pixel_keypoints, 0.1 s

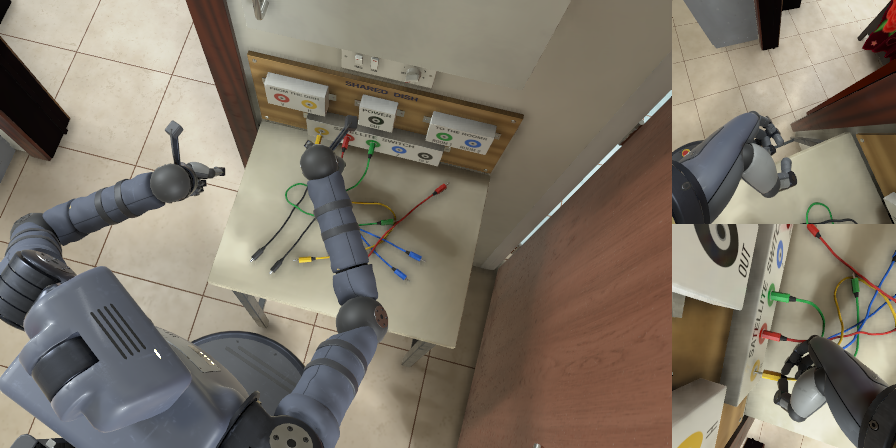R -47 -168 1407, -46 -45 77, 64 44 64, 1, tips 17 35 107, 19 55 109, 7 45 63, -10 43 56, -22 41 51. L -266 -117 1374, 63 -10 77, 77 8 -63, 11, tips 17 -29 107, 17 -65 108, 7 -43 74, -10 -40 66, -21 -39 59. Base. Camera 1368, 0 -31 -95

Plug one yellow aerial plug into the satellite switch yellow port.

R503418500477385502480390499t503519488i505483487m500500500r500500500l500500500 L334422500383420502376419498t501501500i500500500m500500500r500500500l501500499 B500500500
